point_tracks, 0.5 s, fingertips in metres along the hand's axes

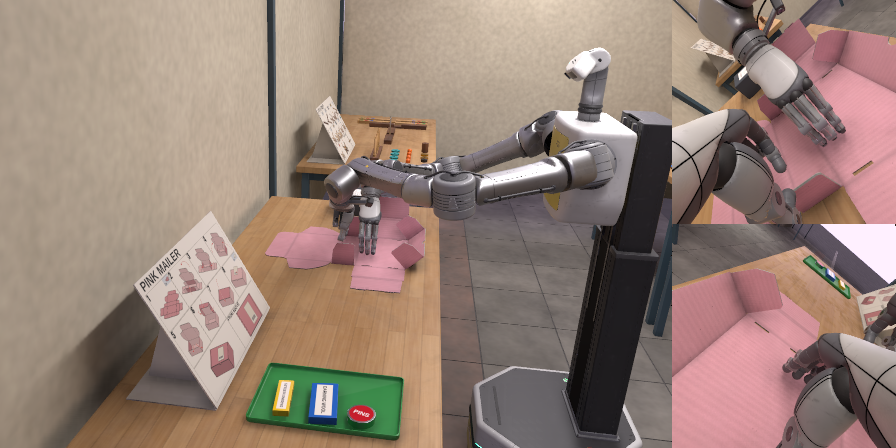R 117 61 1962, -2 93 38, -14 37 -92, 104, tips 9 -10 133, 25 112 135, 7 112 135, -12 114 131. L 22 42 1833, -11 92 37, -14 35 -93, 10, tips 17 -32 122, 18 -70 124, 7 -47 80, -11 -43 72. Base. Camera 784, 3 -93 -36
0: (372.8, 207.3, 1.917)
1: (372.6, 234.5, 2.018)
2: (369.4, 249.6, 1.905)
3 thumb: (0.009, -0.010, 0.133)
4 index: (0.025, 0.112, 0.135)
5 middle: (0.007, 0.112, 0.135)
6 ring: (-0.012, 0.114, 0.131)
10: (347.0, 199.7, 1.789)
11: (341.6, 238.5, 1.819)
12: (342.9, 234.8, 1.847)
13 thumb: (0.017, -0.032, 0.122)
14 index: (0.018, -0.070, 0.124)
15 middle: (0.007, -0.047, 0.080)
16 ring: (-0.011, -0.043, 0.072)
base: (0.000, 0.000, 0.000)

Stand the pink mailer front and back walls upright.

0: (372.9, 207.4, 1.916)
1: (372.7, 234.5, 2.018)
2: (369.5, 249.7, 1.904)
3 thumb: (0.009, -0.009, 0.133)
5 middle: (0.007, 0.112, 0.136)
10: (345.4, 211.4, 1.802)
11: (340.2, 249.3, 1.835)
12: (341.3, 246.4, 1.857)
13 thumb: (0.017, -0.036, 0.123)
14 index: (0.019, -0.064, 0.124)
15 middle: (0.007, -0.047, 0.079)
